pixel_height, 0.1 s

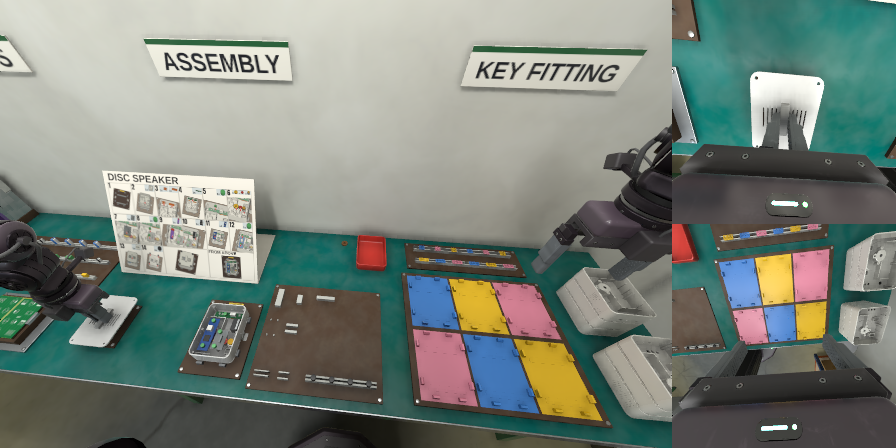R 393 340 237, 0 100 0, 99 0 -11, 110. L -575 604 275, 1 100 0, 100 -1 -9, 11. Base. Camera 646, 0 71 70, 100 0 0

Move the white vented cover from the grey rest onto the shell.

R579267305500500500500 L103312070500500500496 B500500500
